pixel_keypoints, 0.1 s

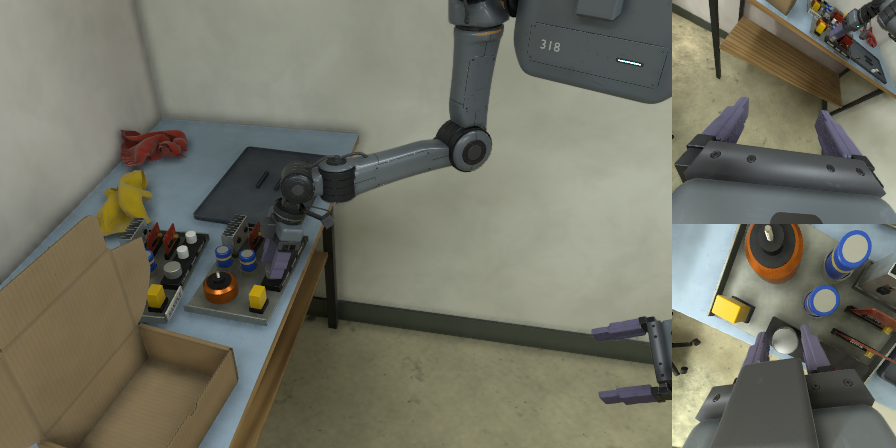R -138 89 1334, -30 84 46, -37 -55 75, 47. L 422 220 962, -79 27 56, 13 -80 58, 94. Base. Camera 921, -4 -80 -60

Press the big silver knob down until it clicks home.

R447485494438569494429541495 L849690500 B500500500
